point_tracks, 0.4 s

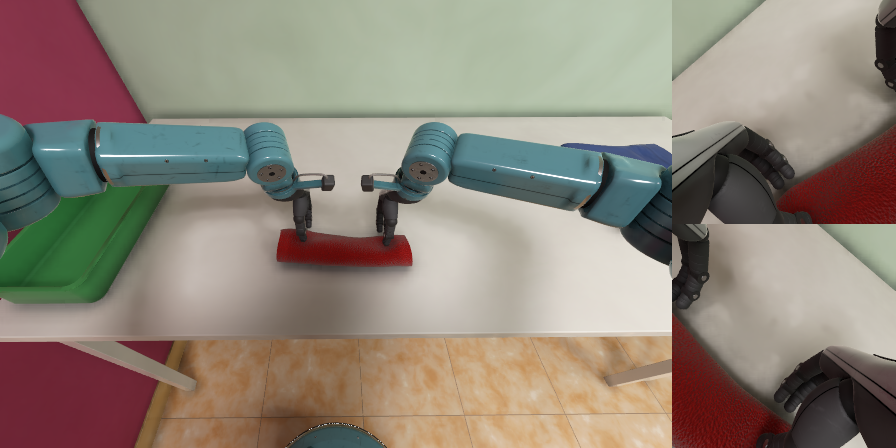R 104 19 570, -8 88 47, 0 -48 88, 36, tips 15 22 124, 21 72 125, 4 72 125. L -68 10 578, 9 85 52, 0 52 -86, 37, tips 15 -20 124, 21 -72 126, 4 -71 125. Base. Head 0 50. Camera 1293, 0 -64 -77
0: (394.2, 178.3, 0.513)
1: (385.8, 239.0, 0.546)
2: (381.6, 225.7, 0.595)
3: (0.015, 0.022, 0.124)
4: (0.021, 0.072, 0.125)
5: (0.004, 0.072, 0.125)
10: (294.4, 175.3, 0.516)
11: (302.0, 235.1, 0.554)
12: (304.7, 221.1, 0.602)
13: (0.015, -0.020, 0.124)
14: (0.021, -0.072, 0.126)
15: (0.004, -0.071, 0.125)
base: (0.000, 0.000, 0.000)
head: (-0.002, 0.872)

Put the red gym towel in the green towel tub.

0: (398.3, 171.7, 0.481)
1: (387.4, 233.5, 0.530)
2: (383.1, 216.1, 0.577)
3: (0.015, 0.019, 0.124)
4: (0.021, 0.073, 0.125)
5: (0.004, 0.073, 0.125)
10: (291.9, 168.2, 0.487)
11: (301.1, 229.2, 0.537)
12: (303.7, 212.5, 0.583)
13: (0.015, -0.020, 0.125)
15: (0.004, -0.073, 0.125)
